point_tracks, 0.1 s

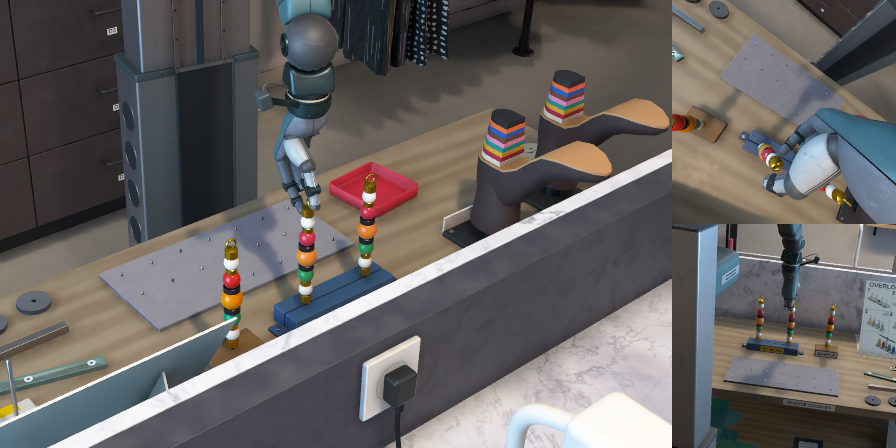R -42 -30 1615, 26 97 -1, -40 11 91, 20, tips 15 22 125, 15 71 125, 6 44 73. Base. Camera 1048, 4 -84 -54
0: (284.8, 121.7, 1.616)
1: (311.4, 200.3, 1.597)
2: (300.8, 203.9, 1.633)
3: (0.015, 0.022, 0.125)
4: (0.015, 0.071, 0.125)
5: (0.006, 0.044, 0.073)
base: (0.000, 0.000, 0.000)

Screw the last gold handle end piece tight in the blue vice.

0: (284.9, 121.9, 1.616)
1: (311.5, 200.5, 1.596)
2: (300.7, 204.1, 1.633)
5: (0.007, 0.044, 0.074)
